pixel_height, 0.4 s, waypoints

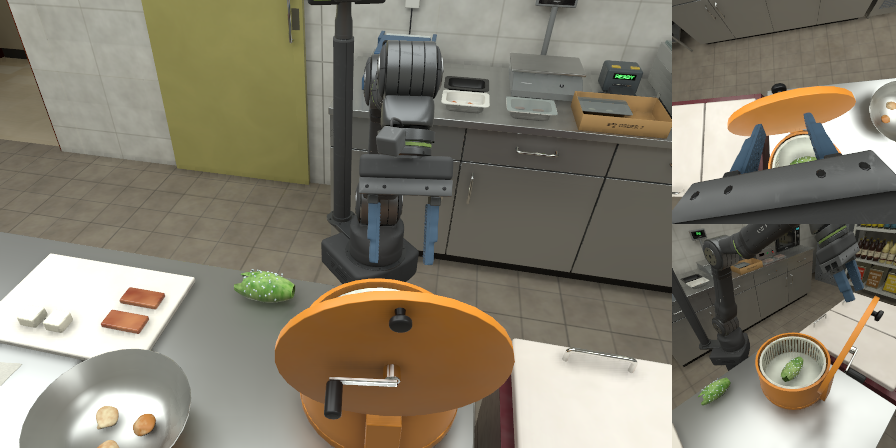R 81 417 492, -3 84 -55, -100 0 6, 56. Camera 951, 0 60 80, 100 0 0

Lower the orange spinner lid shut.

R401302520502500500500
